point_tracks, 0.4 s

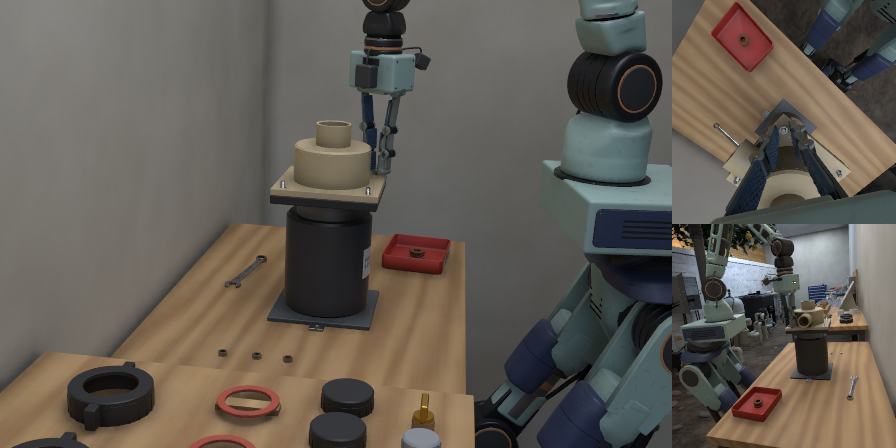R 70 -108 1508, -4 96 28, 74 22 -63, 20. Camera 571, 4 -96 -28
0: (379.9, 89.4, 1.474)
1: (366.8, 157.7, 1.521)
2: (385.1, 161.8, 1.495)

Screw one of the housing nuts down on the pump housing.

0: (379.9, 89.2, 1.475)
1: (364.3, 159.5, 1.505)
2: (387.3, 159.8, 1.511)
